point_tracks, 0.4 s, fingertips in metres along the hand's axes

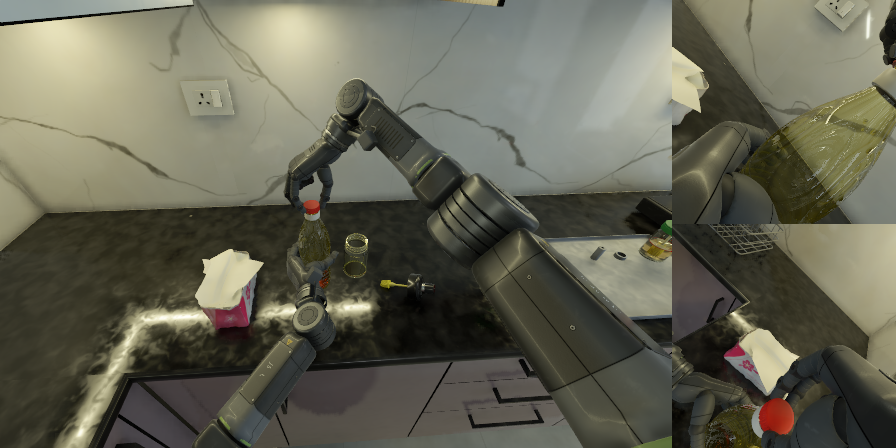R -55 -42 605, -1 78 63, -97 15 -21, 26, tips 16 24 125, 24 65 125, 6 65 125, -10 43 56, -22 42 51. L -46 64 720, 45 -46 77, 89 29 -35, 76, tips 15 -1 124, 21 -91 126, 4 -93 125, -12 -92 122, -27 -88 110. Base. Head -3 40. Camera 624, 0 -77 -64
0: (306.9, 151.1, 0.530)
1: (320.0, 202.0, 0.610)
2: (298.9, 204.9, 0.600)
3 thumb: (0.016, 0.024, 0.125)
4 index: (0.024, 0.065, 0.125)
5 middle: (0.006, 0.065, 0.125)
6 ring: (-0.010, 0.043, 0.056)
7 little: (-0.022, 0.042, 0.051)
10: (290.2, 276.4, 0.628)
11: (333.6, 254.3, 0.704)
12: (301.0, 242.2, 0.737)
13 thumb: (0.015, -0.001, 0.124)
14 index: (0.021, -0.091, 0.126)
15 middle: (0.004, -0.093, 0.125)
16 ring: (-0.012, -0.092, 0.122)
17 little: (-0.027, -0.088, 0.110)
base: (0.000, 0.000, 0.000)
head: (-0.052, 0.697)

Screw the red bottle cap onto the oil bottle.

0: (306.9, 152.0, 0.532)
1: (316.7, 203.2, 0.610)
2: (302.6, 205.1, 0.603)
3 thumb: (0.017, 0.043, 0.120)
4 index: (0.022, 0.052, 0.121)
5 middle: (0.006, 0.058, 0.123)
7 little: (-0.021, 0.042, 0.051)
10: (290.4, 276.5, 0.629)
11: (332.8, 253.9, 0.705)
12: (302.0, 242.5, 0.736)
13 thumb: (0.015, 0.000, 0.125)
14 index: (0.021, -0.087, 0.126)
15 middle: (0.004, -0.085, 0.125)
16 ring: (-0.012, -0.084, 0.122)
17 little: (-0.028, -0.090, 0.109)
head: (-0.050, 0.695)
